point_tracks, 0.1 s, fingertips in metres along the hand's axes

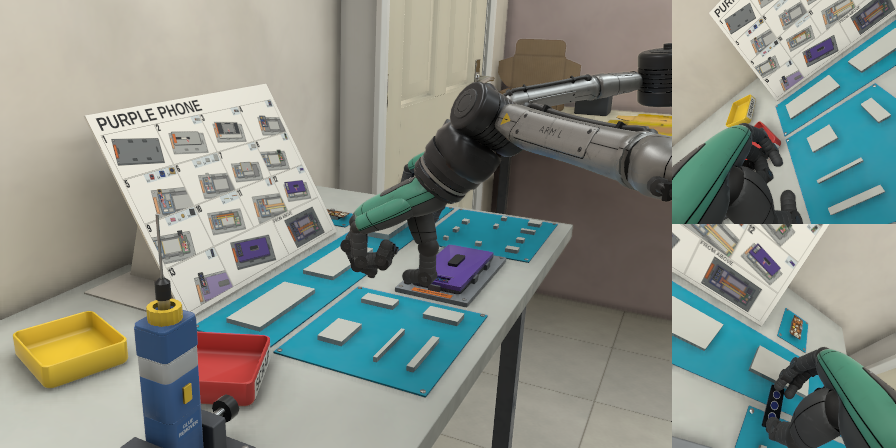R 157 -22 1217, -1 95 32, -79 -20 57, 30, tips 15 24 124, 24 71 126, 6 69 125, -10 42 57, -22 42 52. L 59 67 764, -1 95 31, 91 13 -39, 17, tips 17 -24 107, 17 -69 108, 7 -43 74, -10 -41 66, -21 -39 60. Base. Camera 1263, 1 -95 -31
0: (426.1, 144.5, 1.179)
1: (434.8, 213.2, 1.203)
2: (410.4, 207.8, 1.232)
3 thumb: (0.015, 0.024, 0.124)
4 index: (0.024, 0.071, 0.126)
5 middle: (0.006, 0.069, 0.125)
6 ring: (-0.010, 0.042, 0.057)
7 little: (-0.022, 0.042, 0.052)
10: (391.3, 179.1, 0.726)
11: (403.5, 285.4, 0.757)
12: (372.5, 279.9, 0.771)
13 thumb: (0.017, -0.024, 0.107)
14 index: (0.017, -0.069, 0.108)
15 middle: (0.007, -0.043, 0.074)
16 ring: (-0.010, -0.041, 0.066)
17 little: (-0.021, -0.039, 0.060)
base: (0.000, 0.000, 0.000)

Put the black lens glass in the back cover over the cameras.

0: (428.4, 151.6, 1.124)
1: (434.0, 222.5, 1.151)
2: (415.8, 218.5, 1.172)
3 thumb: (0.016, 0.031, 0.123)
4 index: (0.023, 0.065, 0.125)
5 middle: (0.006, 0.068, 0.125)
6 ring: (-0.010, 0.042, 0.056)
10: (391.4, 179.2, 0.726)
11: (403.7, 285.4, 0.757)
12: (372.5, 279.9, 0.771)
16 ring: (-0.010, -0.041, 0.065)
17 little: (-0.021, -0.039, 0.059)
